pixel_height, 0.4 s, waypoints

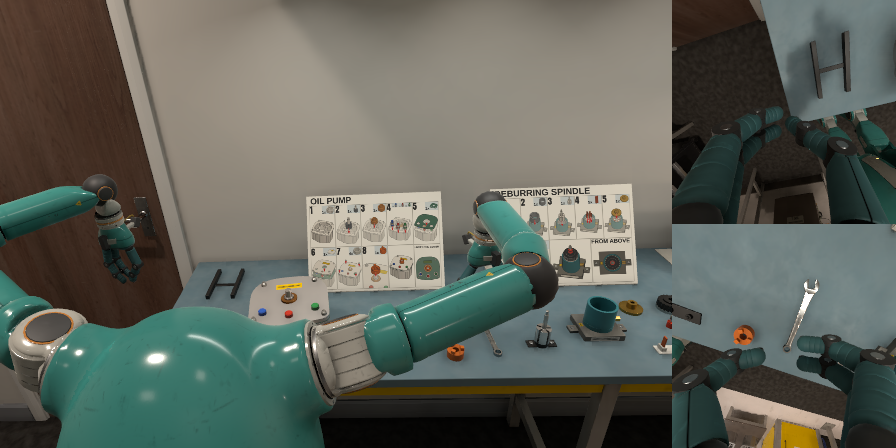R 323 685 908, 0 100 -1, 92 1 40, 30, tips 0 -27 129, 12 21 131, -12 20 131. L -559 598 929, 0 100 0, 94 0 -34, 3, tips 0 10 146, 12 -9 147, -12 -10 147. Base. Camera 828, -3 46 89, 100 6 0

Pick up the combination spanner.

R490313066501541499493t500504500i500499500m500499500 L124274233500500500499i500500500m500501500 B500500500
